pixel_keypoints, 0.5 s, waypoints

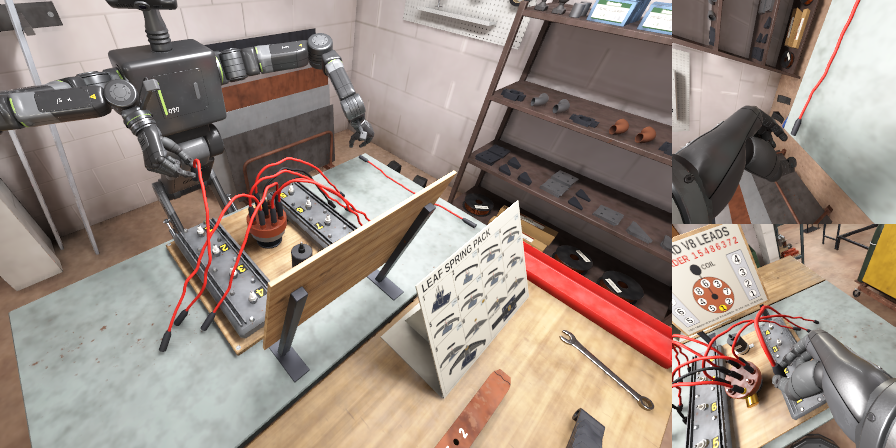R -372 -138 825, 65 43 63, 1 82 -58, 3, tips 17 34 124, 16 58 125, 7 45 63, -10 42 56, -22 42 51. L 84 -319 1296, -36 41 84, -89 12 -44, 17, tips 14 -25 124, 15 -69 126, 7 -43 74, -10 -40 67, -22 -39 60. Base. Camera 764, 5 -73 -68

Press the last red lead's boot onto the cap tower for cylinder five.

R357400616398436577396441580t502535482i507468482m500500500r499501500l501500500 L545369557527387560531385555t500500500i500500500m500500500l500500500 B500500500
